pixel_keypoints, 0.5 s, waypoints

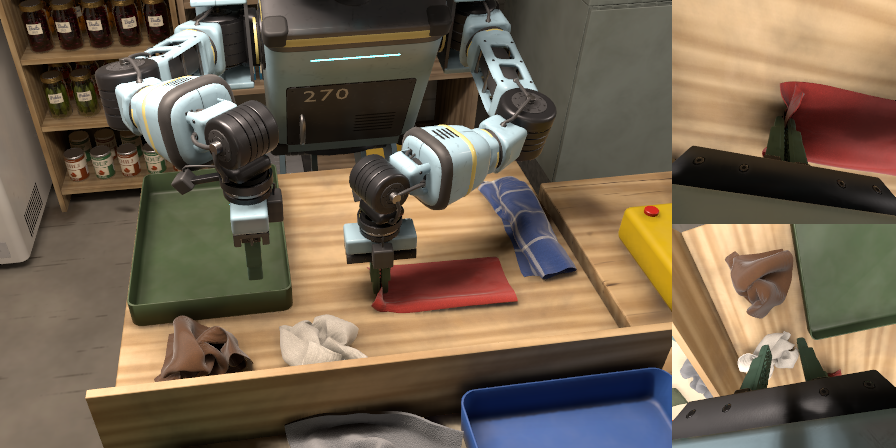R -116 52 1011, 0 79 62, -13 -61 78, 36. L 74 102 1187, 4 78 63, 100 -9 4, 3. Base. Camera 832, -1 -78 -62

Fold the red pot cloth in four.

R411451500 L546493489551575489541577490 B500500500
